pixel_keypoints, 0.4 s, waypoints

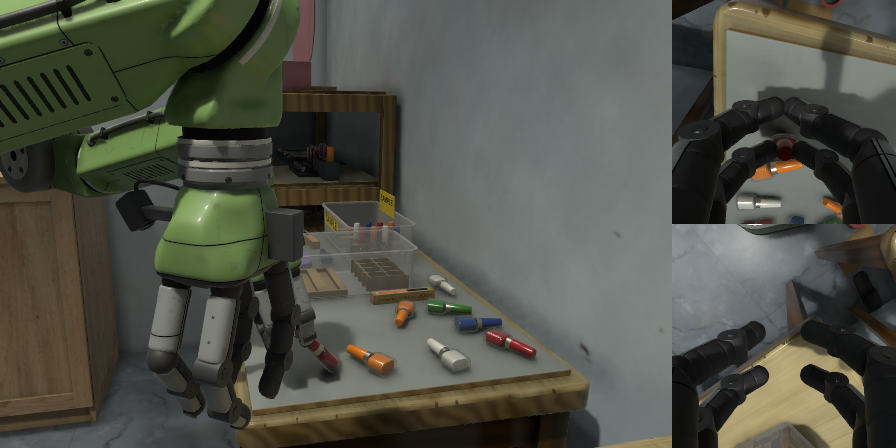R -74 117 374, -2 97 24, 38 -21 90, 24, tips 18 -20 147, 18 20 147, -18 20 146, -18 -20 146. L -58 133 614, 21 92 32, -41 -22 89, 0, tips 18 6 147, 18 -7 147, -18 -11 147, -18 14 147. Base. Camera 337, 1 -97 -23

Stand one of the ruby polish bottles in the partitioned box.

R391500500376769494414719505t500500500i500500500m500500500r500500500 L423514496t500496498i500506498m500507498r500493498 B500500500
